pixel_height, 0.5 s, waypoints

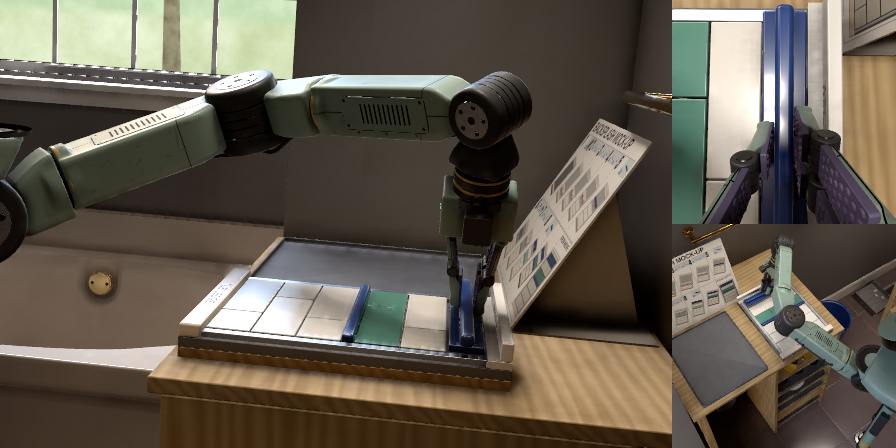R 180 286 1095, 4 92 38, 99 0 -12, 15. Base. Camera 360, 1 19 98, 100 -7 0

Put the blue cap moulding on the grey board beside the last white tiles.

R466301062495500500493
